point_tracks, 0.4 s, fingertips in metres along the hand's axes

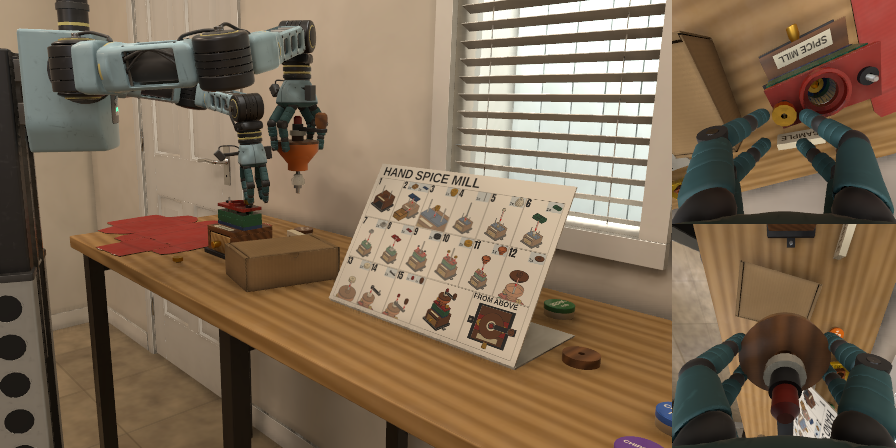R -83 -172 1282, -1 98 21, 74 -14 66, 76, tips 19 -45 131, 19 47 131, -19 47 131, -19 -45 131. L -200 -69 1494, 7 97 24, -31 -20 93, 30, tips 19 23 131, 19 -23 131, -19 -23 131, -19 22 131. Base. Camera 406, 1 -98 -21
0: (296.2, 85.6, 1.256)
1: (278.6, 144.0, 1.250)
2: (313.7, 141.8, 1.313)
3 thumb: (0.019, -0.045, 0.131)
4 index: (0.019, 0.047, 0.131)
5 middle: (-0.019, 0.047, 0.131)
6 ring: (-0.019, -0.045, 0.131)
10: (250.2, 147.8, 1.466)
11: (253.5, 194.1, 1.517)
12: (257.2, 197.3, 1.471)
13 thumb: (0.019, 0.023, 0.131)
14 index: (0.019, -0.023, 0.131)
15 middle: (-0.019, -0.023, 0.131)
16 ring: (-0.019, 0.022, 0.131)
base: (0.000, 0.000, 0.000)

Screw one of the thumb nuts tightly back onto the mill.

0: (296.0, 85.0, 1.256)
1: (281.2, 143.2, 1.255)
2: (311.0, 141.3, 1.308)
3 thumb: (0.018, -0.017, 0.128)
4 index: (0.025, 0.004, 0.122)
5 middle: (-0.013, 0.005, 0.122)
6 ring: (-0.015, -0.005, 0.122)
10: (249.5, 148.1, 1.466)
11: (253.4, 194.5, 1.515)
12: (256.7, 197.3, 1.474)
13 thumb: (0.019, 0.019, 0.131)
14 index: (0.019, -0.019, 0.131)
15 middle: (-0.019, -0.019, 0.131)
16 ring: (-0.019, 0.018, 0.131)
